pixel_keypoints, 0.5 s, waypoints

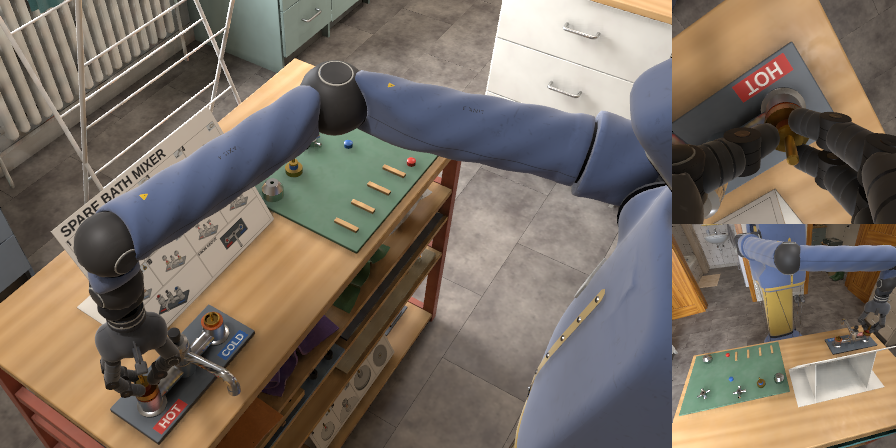R -333 269 1225, -4 69 72, -94 23 -27, 7, tips 0 -15 175, 15 13 177, -15 15 177. Base. Camera 1192, -1 -67 -74

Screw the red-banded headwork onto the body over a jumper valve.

R298677497315734495303730504t500524488i500480491m500478490 B500500500
